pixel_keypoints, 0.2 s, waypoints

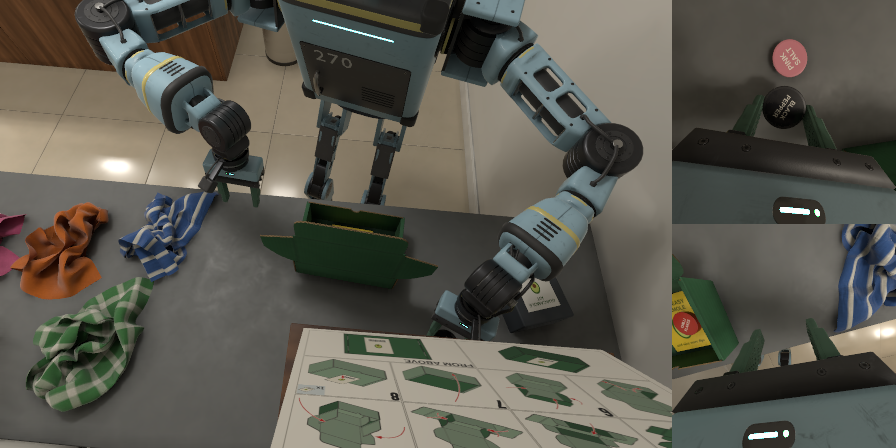R -215 -58 868, -6 58 81, -98 -17 4, 60. L 230 247 810, -19 68 71, -87 -45 20, 54. Base. Camera 896, 3 -44 -90

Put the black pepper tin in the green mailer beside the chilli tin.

R397404500 L634627491594658492624683493 B500500500
